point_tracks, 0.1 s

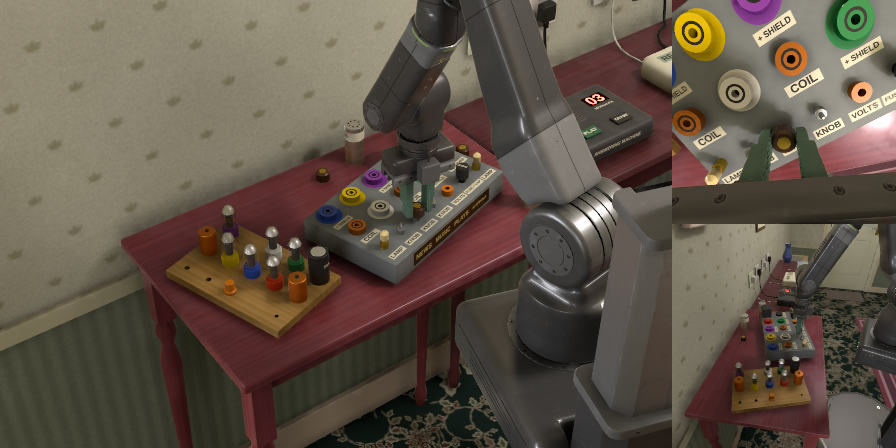R 134 -29 1856, 3 77 63, 90 -29 32, 24. Camera 2025, -3 -78 -63
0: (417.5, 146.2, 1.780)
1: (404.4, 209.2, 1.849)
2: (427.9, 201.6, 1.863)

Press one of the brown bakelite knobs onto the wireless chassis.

0: (417.5, 151.1, 1.785)
1: (406.6, 213.1, 1.856)
2: (425.8, 206.9, 1.867)
